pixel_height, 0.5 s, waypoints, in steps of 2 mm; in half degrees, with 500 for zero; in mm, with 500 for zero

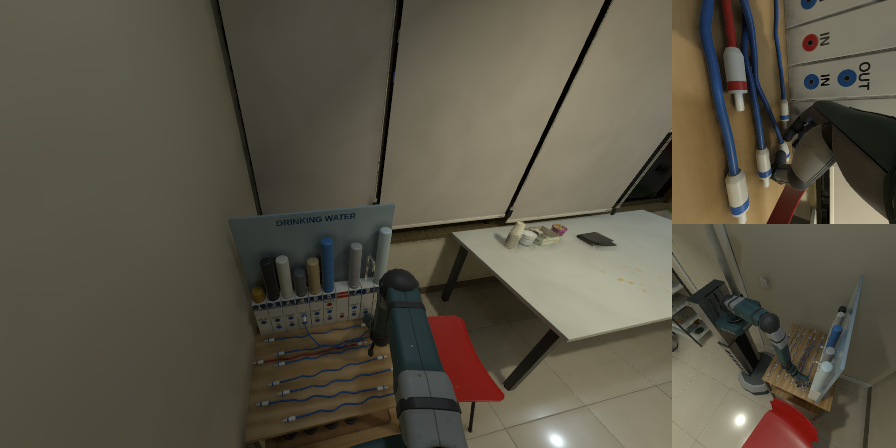R 189 975 636, 48 81 34, -58 -1 82, 9, tips 17 30 106, 18 64 107, 7 44 74. Camera 1775, 0 54 84, 100 0 0

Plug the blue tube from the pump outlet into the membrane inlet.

R375324399500500500492t501505501i501493501m500500500
